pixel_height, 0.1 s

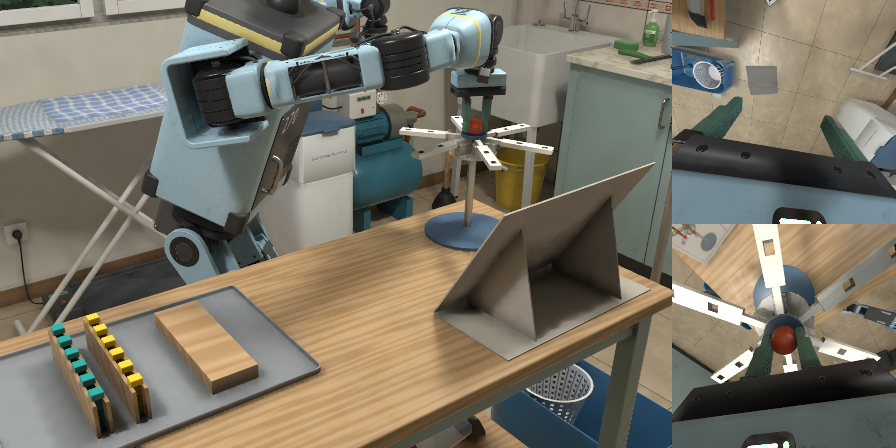R 306 506 1596, 0 100 0, -99 0 -16, 31. L 107 532 2111, 0 100 0, -57 0 82, 110. Base. Camera 770, 0 42 91, 100 0 0

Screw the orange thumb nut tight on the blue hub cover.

R474124265501542500492 L373079238 B500500500
